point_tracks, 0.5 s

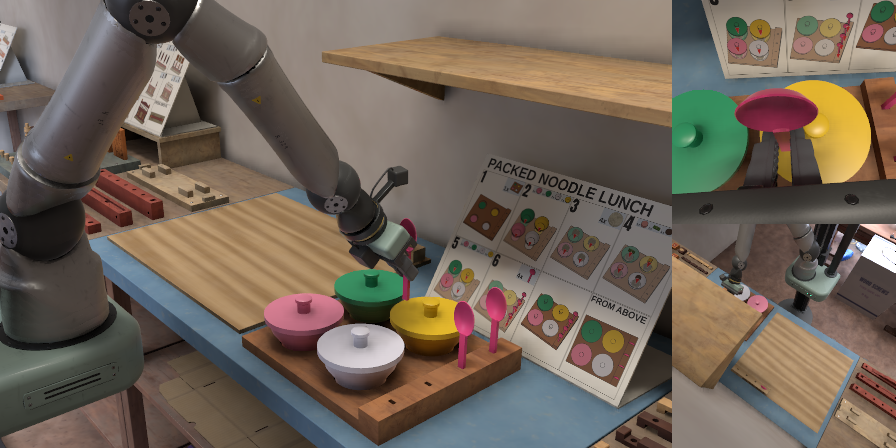R 112 74 1205, 52 56 65, 62 27 -73, 9. Base. Camera 650, -2 -93 -36
0: (368.2, 227.2, 1.127)
1: (398.8, 266.3, 1.215)
2: (411.5, 272.1, 1.194)
base: (0.000, 0.000, 0.000)

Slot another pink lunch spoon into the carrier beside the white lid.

0: (381.9, 268.8, 1.020)
1: (416.4, 309.4, 1.105)
2: (426.3, 314.5, 1.090)
